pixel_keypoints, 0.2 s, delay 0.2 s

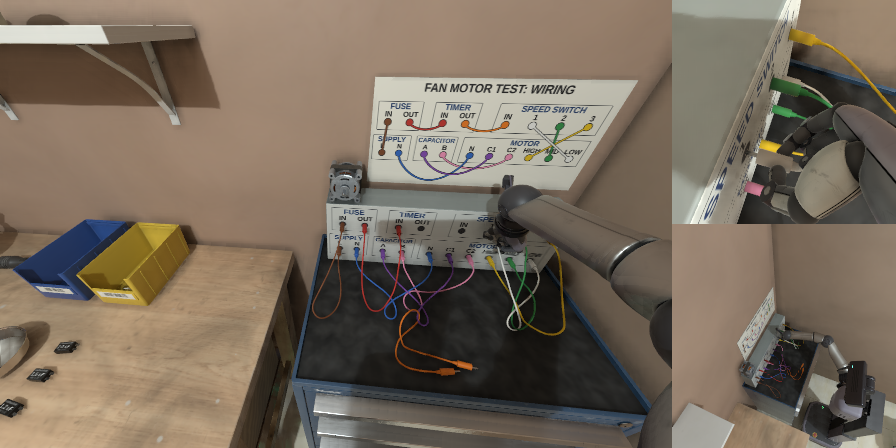R 397 43 652, -20 25 95, 87 50 5, 2, tips 13 28 90, 15 48 92, 5 38 53, -8 37 47. Base. Head 6 38. Camera 1529, 0 -79 -61

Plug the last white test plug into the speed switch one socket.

R686505501651520507656523503t504514493i503486491m500500500r500500500 B500500500 E500500
